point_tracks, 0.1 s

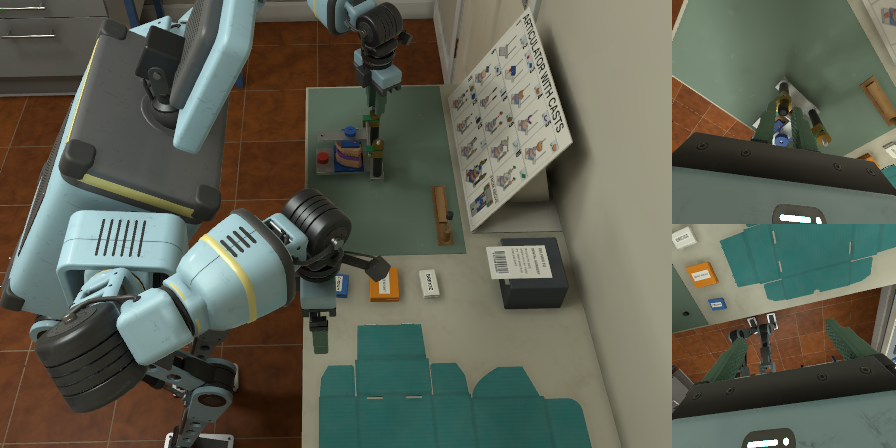R -23 131 1088, 1 63 78, 2 78 -63, 110. L 87 -260 1591, 1 63 78, 53 66 -54, 22. Base. Camera 1206, -1 -63 -78
0: (316.9, 263.4, 0.995)
1: (319.1, 274.8, 1.129)
2: (320.0, 348.9, 1.047)
10: (376.7, 60.0, 1.497)
11: (380.1, 109.5, 1.579)
12: (369.5, 98.6, 1.602)
base: (0.000, 0.000, 0.000)

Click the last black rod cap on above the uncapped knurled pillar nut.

0: (316.8, 263.6, 0.995)
1: (319.1, 274.9, 1.129)
2: (320.0, 349.1, 1.047)
10: (374.8, 56.1, 1.472)
11: (379.1, 107.3, 1.553)
12: (367.0, 94.9, 1.578)
